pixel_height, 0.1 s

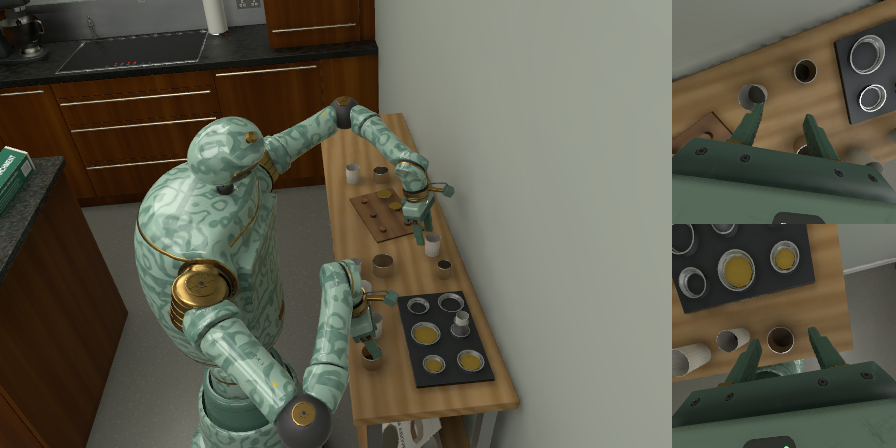R 30 927 753, 32 95 3, 8 1 -100, 66. L 192 920 1109, 19 98 -11, -47 -1 -88, 56. Base. Camera 1028, -4 62 79, 100 6 0

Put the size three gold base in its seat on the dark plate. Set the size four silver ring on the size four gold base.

R371341082500500500500 L417222107502487501500
